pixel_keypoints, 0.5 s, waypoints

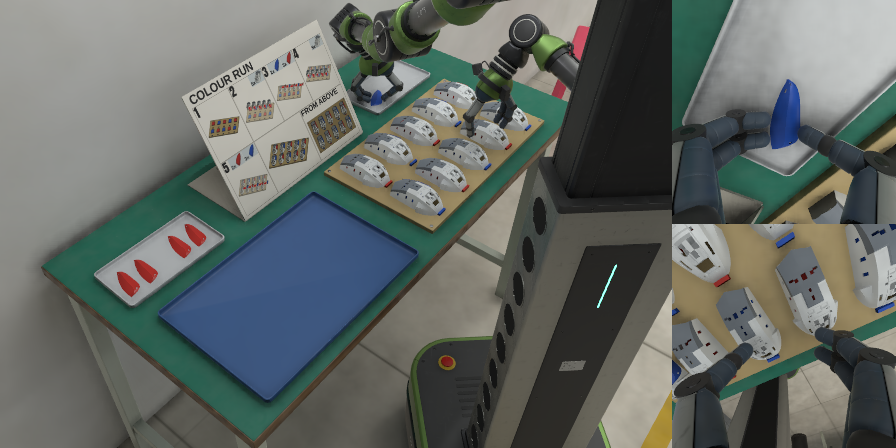R 356 -233 1606, 0 68 73, 88 -35 33, 68, tips 0 -43 146, 12 41 146, -12 41 146. L 108 -334 1829, 3 71 70, 99 8 -13, 26, tips 0 22 129, 12 -21 130, -12 -21 130. Base. Camera 1050, 0 -71 -70

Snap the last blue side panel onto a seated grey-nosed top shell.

R648302486622375485655358487t500499500i500500500m500500500 L539259501548316501528315501t500501502i500498501m500498501 B500500499
